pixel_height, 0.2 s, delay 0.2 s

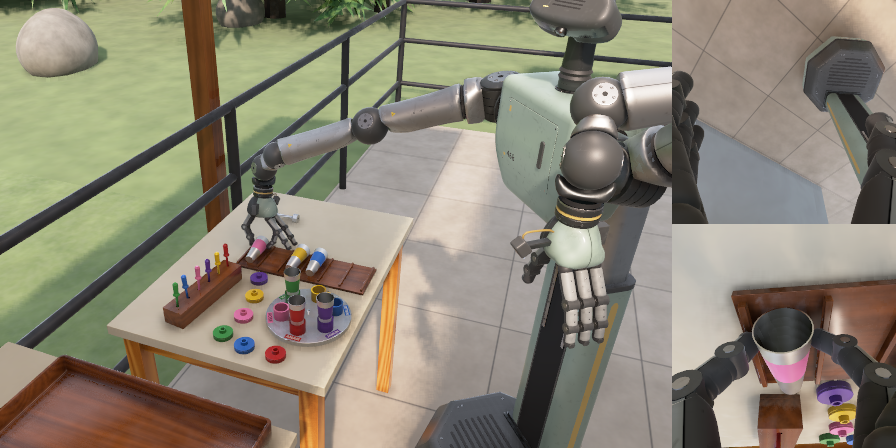R -219 939 1508, -7 97 -22, 94 -1 -34, 37, tips 0 -28 145, 23 102 129, 0 27 147, -23 102 129. L 338 537 698, 0 100 0, -24 0 97, 126, tips 0 76 145, 23 -74 147, 0 -74 147, -23 -74 147. Base. Camera 974, 1 50 87, 100 -1 0

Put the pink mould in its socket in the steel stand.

R259230076500500500496t500501500i500498503m500497499r500498503 L554302438500500500500 B500500500
